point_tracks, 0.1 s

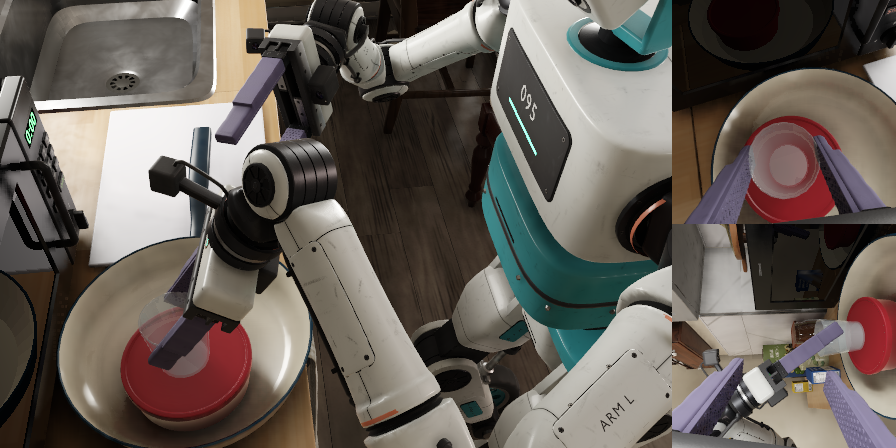R -98 -62 738, -38 76 -53, 20 63 75, 90. L -173 107 720, -52 56 64, 4 -74 67, 66. Camera 1641, 1 -67 -74
0: (289.9, 92.4, 0.802)
1: (228.0, 128.2, 0.697)
2: (258.2, 198.7, 0.780)
10: (217.6, 266.3, 0.642)
11: (178.2, 292.2, 0.748)
12: (161.7, 360.9, 0.691)

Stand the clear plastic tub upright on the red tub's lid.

0: (290.0, 92.3, 0.802)
1: (228.1, 128.1, 0.697)
2: (258.3, 198.6, 0.780)
10: (217.9, 269.8, 0.646)
11: (178.4, 297.0, 0.750)
12: (163.1, 361.1, 0.697)
